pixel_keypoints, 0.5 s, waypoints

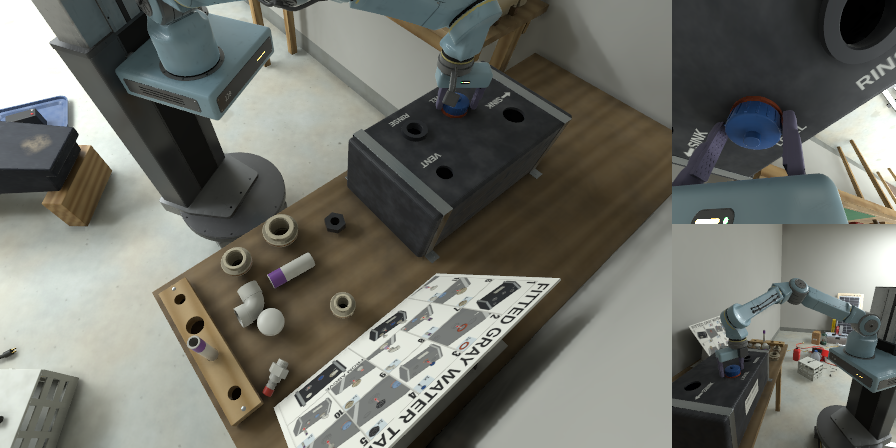R 234 -266 789, 0 52 86, -100 1 0, 65. Camera 729, -1 -51 -86

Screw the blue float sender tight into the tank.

R624247492625315503590330483
